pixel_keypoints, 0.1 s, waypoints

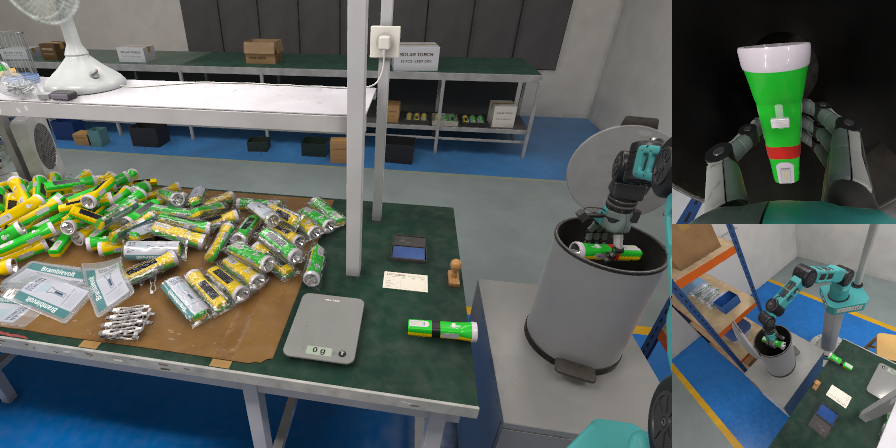R 670 68 1037, 1 85 53, -2 -53 85, 34, tips 0 -27 122, 19 22 123, 0 22 123, -19 22 123. Camera 921, -1 -85 -52

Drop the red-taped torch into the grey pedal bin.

R779477500768547503758530497t500501500i500501500m500501500r500501500
